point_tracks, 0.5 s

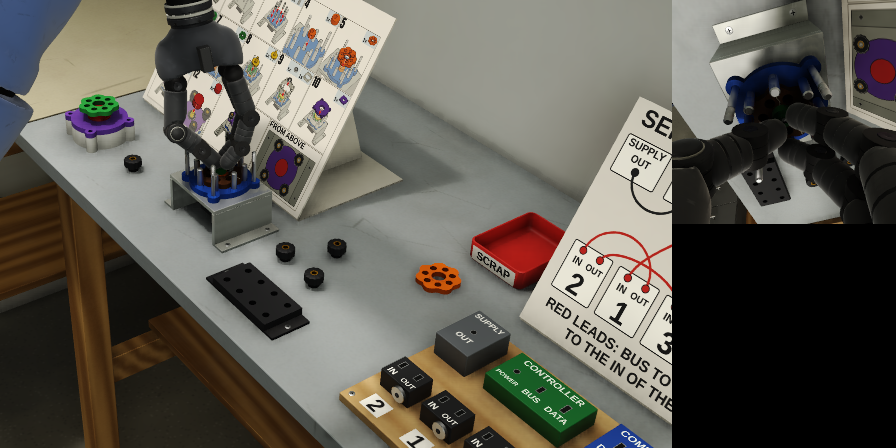R -154 -92 1419, 15 91 38, 93 -26 26, 0, tips 0 -9 175, 15 11 177, -15 6 176. Camera 832, 5 -82 -56
0: (200.0, 65.3, 1.374)
1: (210.8, 155.4, 1.416)
2: (225.4, 151.7, 1.422)
3: (0.000, -0.009, 0.175)
4: (0.015, 0.011, 0.177)
5: (-0.015, 0.006, 0.176)

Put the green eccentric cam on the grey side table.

0: (199.6, 62.1, 1.371)
1: (210.5, 152.5, 1.414)
2: (225.0, 148.7, 1.419)
3: (0.000, -0.005, 0.173)
4: (0.015, 0.005, 0.175)
5: (-0.015, 0.003, 0.176)
